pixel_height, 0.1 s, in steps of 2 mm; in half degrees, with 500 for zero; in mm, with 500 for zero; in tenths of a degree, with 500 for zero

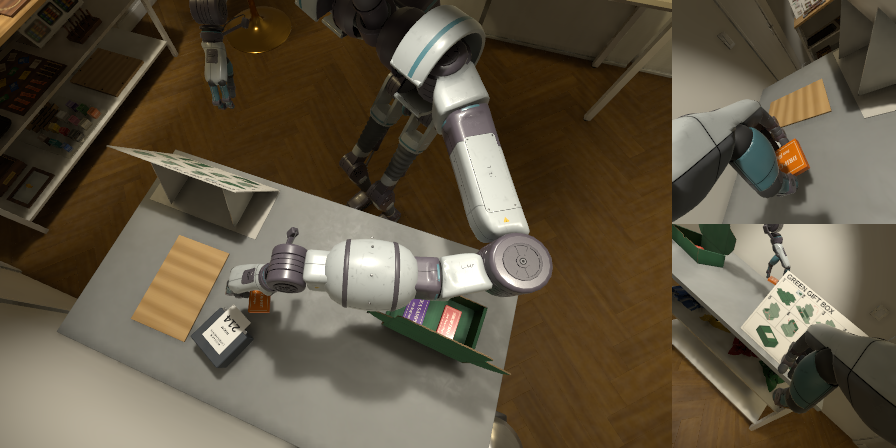R -391 866 809, -1 100 -9, -11 -9 -99, 28, tips 22 34 153, 30 82 155, 6 82 155. L -252 895 183, -3 100 -7, 100 3 1, 50, tips 21 -17 153, 30 -87 155, 6 -88 154. Base. Camera 1893, -4 93 38, 100 5 0

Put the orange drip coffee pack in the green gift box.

R229097513500500500501t500500500m500500500 L275275499502511499485t501480497i499514497m501507498 B500500500
